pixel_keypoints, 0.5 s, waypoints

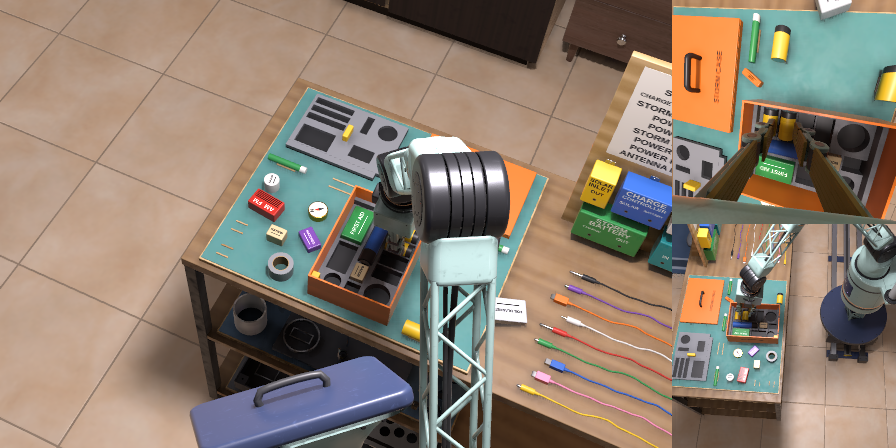R 142 29 2045, 5 38 93, -40 86 -33, 37. Base. Camera 2612, 4 -54 -84

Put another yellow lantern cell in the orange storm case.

R583470477587482479575523477 B500500500
